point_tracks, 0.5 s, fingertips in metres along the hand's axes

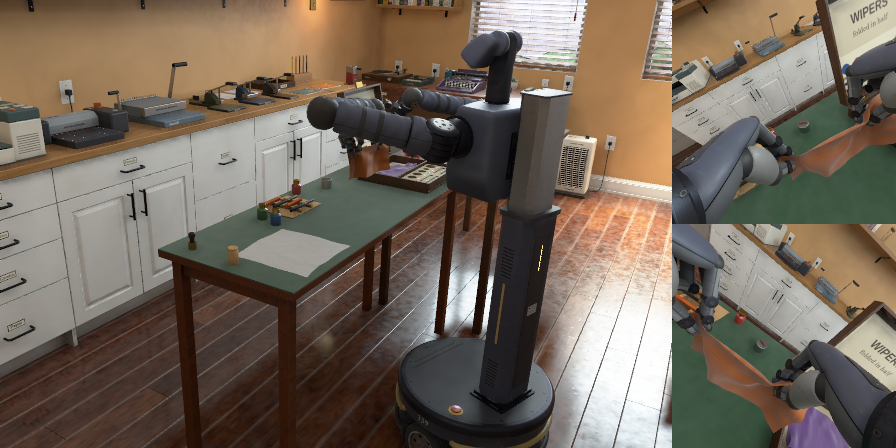R 148 -293 2240, -13 93 36, -87 -28 41, 0, tips 14 36 125, 24 48 125, 6 48 126, -10 43 56, -22 42 51. L 66 -254 2120, 9 80 60, 78 32 -54, 0, tips 16 -38 125, 24 -48 125, 6 -46 125, -10 -43 56, -22 -42 51. Base. Camera 1510, 3 -93 -37
0: (379.8, 112.4, 2.198)
1: (377.2, 144.9, 2.236)
2: (372.4, 143.7, 2.244)
3 thumb: (0.014, 0.036, 0.125)
4 index: (0.024, 0.048, 0.125)
5 middle: (0.006, 0.048, 0.126)
6 ring: (-0.010, 0.043, 0.056)
7 little: (-0.022, 0.042, 0.051)
10: (351.3, 120.4, 2.048)
11: (356.0, 151.7, 2.114)
12: (351.5, 150.2, 2.125)
13 thumb: (0.016, -0.038, 0.125)
14 index: (0.024, -0.048, 0.125)
15 middle: (0.006, -0.046, 0.125)
16 ring: (-0.010, -0.043, 0.056)
17 little: (-0.022, -0.042, 0.051)
base: (0.000, 0.000, 0.000)

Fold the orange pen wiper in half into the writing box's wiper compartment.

0: (379.2, 111.7, 2.194)
1: (377.1, 144.1, 2.237)
2: (372.3, 142.9, 2.245)
3 thumb: (0.019, 0.070, 0.109)
4 index: (0.019, 0.033, 0.118)
5 middle: (0.004, 0.033, 0.117)
6 ring: (-0.010, 0.042, 0.056)
10: (351.6, 121.5, 2.045)
11: (356.6, 152.3, 2.115)
12: (352.0, 150.8, 2.125)
13 thumb: (0.019, -0.069, 0.110)
14 index: (0.019, -0.034, 0.118)
15 middle: (0.004, -0.032, 0.116)
17 little: (-0.021, -0.041, 0.051)
